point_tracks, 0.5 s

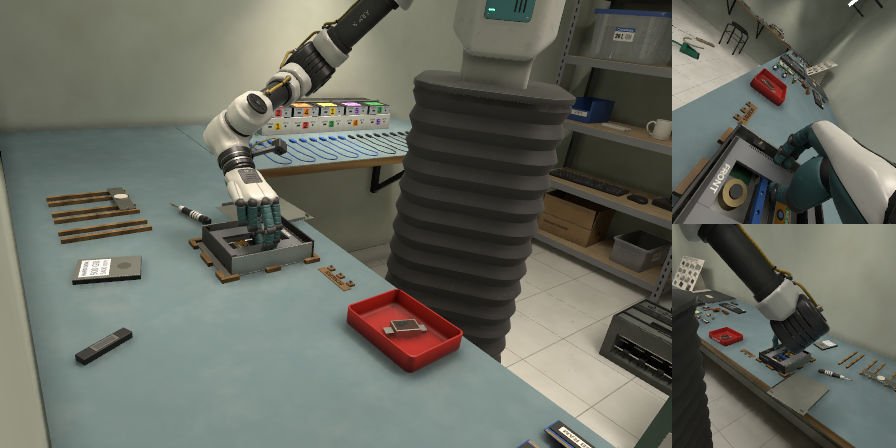R -129 34 871, 4 98 18, 55 12 -83, 22, tips 15 25 125, 24 61 126, 6 64 126, -10 43 56, -22 41 51. Base. Camera 1226, 9 -91 -40
0: (259.1, 175.3, 0.850)
1: (259.0, 239.7, 0.889)
2: (269.0, 243.3, 0.854)
3: (0.015, 0.025, 0.125)
4: (0.024, 0.061, 0.126)
5: (0.006, 0.064, 0.126)
6: (-0.010, 0.043, 0.056)
7: (-0.022, 0.041, 0.051)
base: (0.000, 0.000, 0.000)

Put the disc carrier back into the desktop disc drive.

0: (259.2, 176.1, 0.851)
1: (257.9, 240.0, 0.893)
2: (270.2, 244.5, 0.850)
3: (0.015, 0.020, 0.125)
4: (0.024, 0.066, 0.126)
5: (0.007, 0.068, 0.126)
7: (-0.021, 0.041, 0.051)
